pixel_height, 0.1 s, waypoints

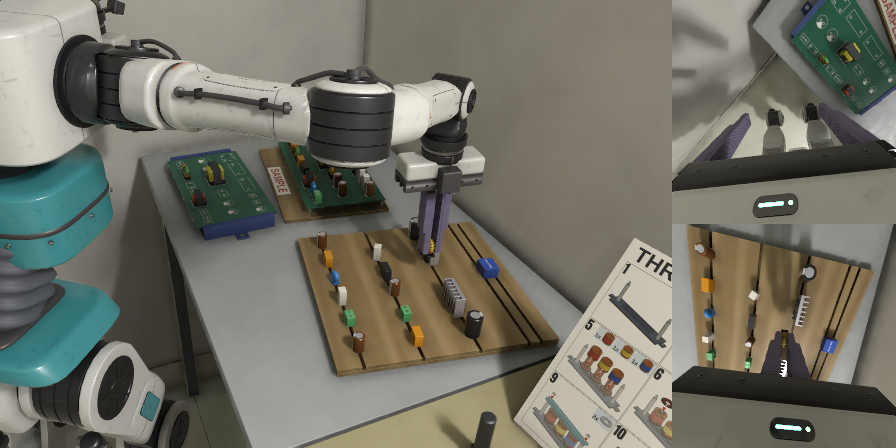R 175 564 826, 1 100 0, 96 -1 27, 10. L -434 466 1077, 0 100 0, 97 1 -23, 128. Base. Camera 643, 2 54 84, 100 -3 0

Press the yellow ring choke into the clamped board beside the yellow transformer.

R339205092500501501490 L103119176500500499500 B500500501
